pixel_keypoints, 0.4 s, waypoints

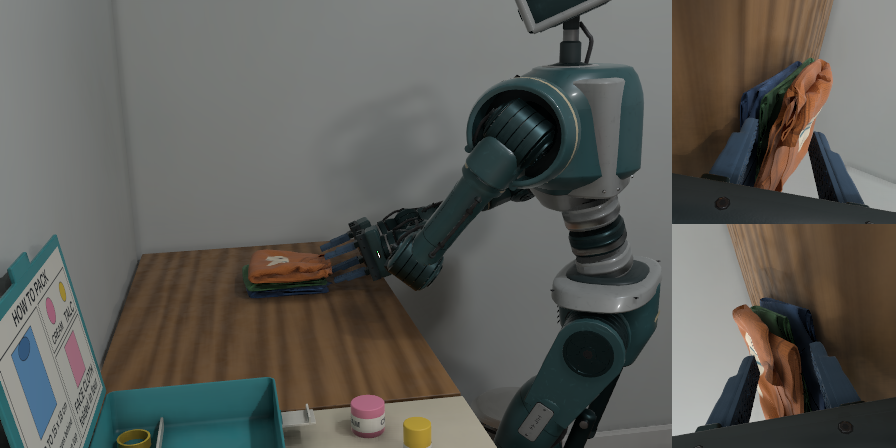R -15 82 1864, -92 39 -5, 37 89 27, 48. L -3 98 1754, -93 34 15, -37 -91 -20, 48. Base. Camera 579, -3 -97 -24

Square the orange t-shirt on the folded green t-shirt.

R541523502492532502498562500
